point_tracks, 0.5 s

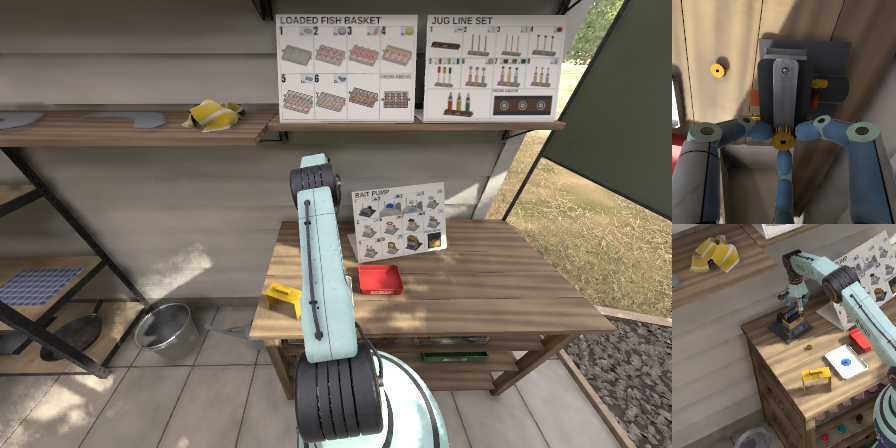R -58 -9 986, 0 79 61, 27 -59 77, 29, tips 0 -22 132, 20 11 133, -19 12 133. Base. Head -90 38. Camera 718, 0 -79 -61
0: (320.8, 197.3, 0.914)
1: (320.0, 224.2, 0.968)
2: (323.5, 217.7, 1.005)
3: (0.000, -0.022, 0.132)
4: (0.020, 0.011, 0.133)
5: (-0.019, 0.012, 0.133)
base: (0.000, 0.000, 0.000)
head: (-1.567, 0.655)

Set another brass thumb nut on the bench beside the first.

0: (320.8, 197.4, 0.914)
1: (316.3, 221.7, 0.982)
2: (327.2, 220.1, 0.992)
